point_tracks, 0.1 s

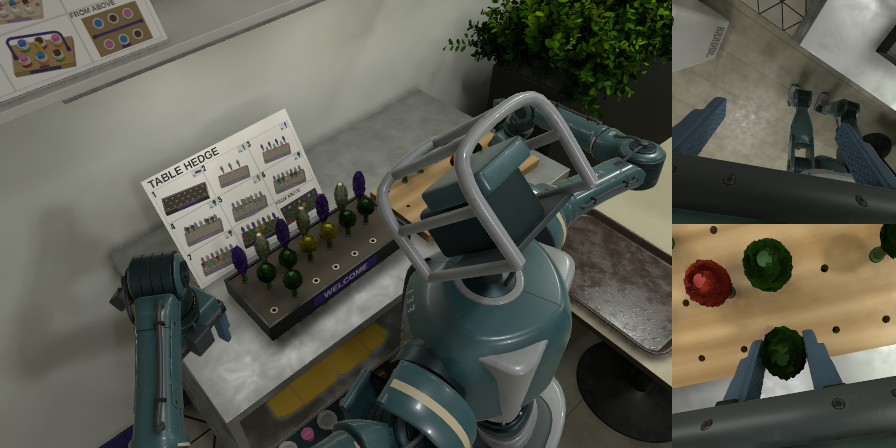R 440 -180 1475, -14 48 87, 78 -48 39, 37. L -210 212 816, 6 70 71, 53 -62 57, 110. Base. Camera 1897, -6 -70 -71
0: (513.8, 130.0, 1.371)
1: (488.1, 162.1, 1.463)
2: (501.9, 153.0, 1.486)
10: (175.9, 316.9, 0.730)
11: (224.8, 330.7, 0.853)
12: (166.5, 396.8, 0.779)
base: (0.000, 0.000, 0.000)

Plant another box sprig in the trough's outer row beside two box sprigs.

0: (511.6, 121.9, 1.342)
1: (486.8, 154.4, 1.437)
2: (498.5, 146.8, 1.455)
10: (176.0, 316.7, 0.730)
11: (224.9, 330.5, 0.853)
12: (166.6, 396.6, 0.778)
